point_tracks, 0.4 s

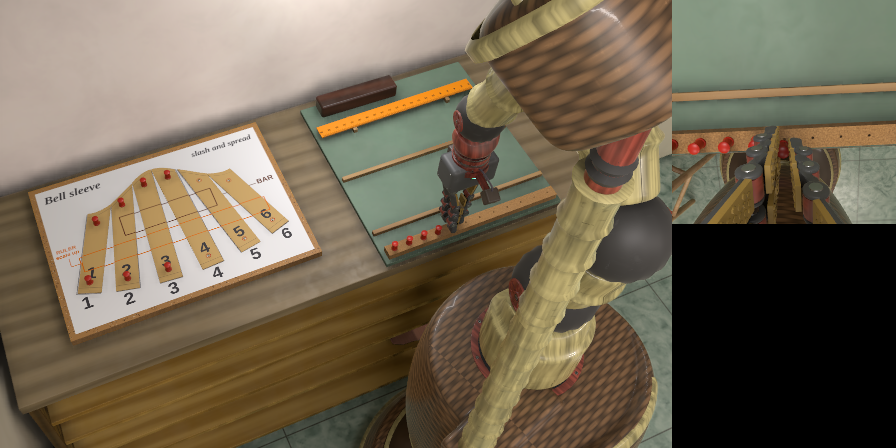R 223 -14 1511, -3 57 82, 92 -32 25, 8. Base. Camera 1291, 3 -57 -82
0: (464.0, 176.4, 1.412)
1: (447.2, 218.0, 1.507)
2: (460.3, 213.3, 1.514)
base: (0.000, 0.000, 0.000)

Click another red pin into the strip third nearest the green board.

0: (434.4, 162.1, 1.366)
1: (420.9, 205.4, 1.462)
2: (430.7, 201.9, 1.467)
